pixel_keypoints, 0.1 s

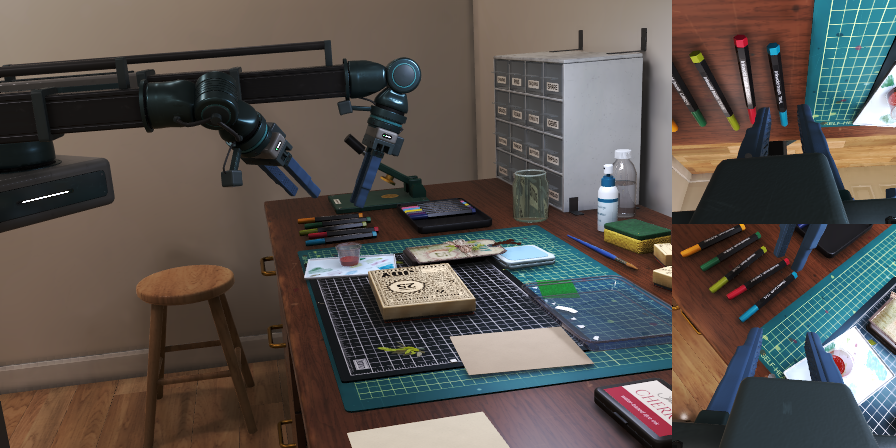R -58 -58 1255, 50 52 70, 78 9 -62, 40. L 41 -46 1377, -33 93 15, 19 23 -95, 25. Camera 381, -7 -97 -25

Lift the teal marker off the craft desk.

R425390501452451501478454501 L543375501
